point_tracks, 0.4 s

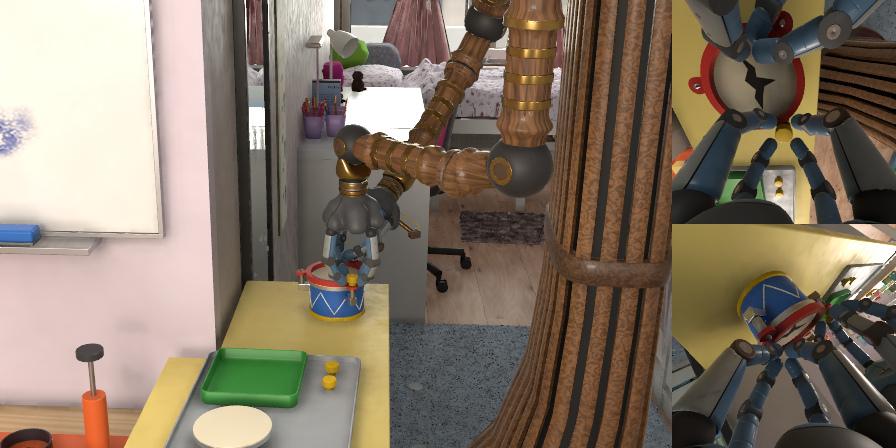R 17 61 2017, -56 73 -41, -38 -65 -66, 12, tips 0 -16 178, 16 0 178, 0 15 179, -16 0 178. L 35 107 1902, 0 95 32, 78 -20 59, 36, tips 0 28 178, 28 0 178, 0 -28 178, -27 0 178. Camera 829, 0 -95 -32
0: (371.3, 211.6, 2.065)
1: (345.0, 254.6, 2.027)
2: (339.8, 245.6, 2.006)
3: (0.000, -0.016, 0.178)
4: (0.016, 0.000, 0.178)
5: (0.000, 0.015, 0.179)
6: (-0.016, 0.000, 0.178)
10: (352.1, 219.7, 1.863)
11: (361.8, 270.4, 1.918)
12: (341.5, 276.6, 1.885)
13: (0.000, 0.028, 0.178)
14: (0.028, 0.000, 0.178)
15: (0.000, -0.028, 0.178)
16: (-0.027, 0.000, 0.178)

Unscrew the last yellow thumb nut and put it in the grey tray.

0: (371.3, 212.0, 2.066)
1: (345.5, 255.8, 2.030)
2: (339.4, 245.4, 2.006)
3: (0.000, -0.021, 0.182)
5: (0.000, 0.016, 0.178)
6: (-0.016, 0.000, 0.179)
10: (352.1, 219.7, 1.863)
11: (365.6, 274.0, 1.899)
12: (337.7, 273.0, 1.905)
13: (0.000, 0.029, 0.179)
14: (0.030, 0.000, 0.178)
15: (0.001, -0.029, 0.178)
16: (-0.029, 0.000, 0.178)
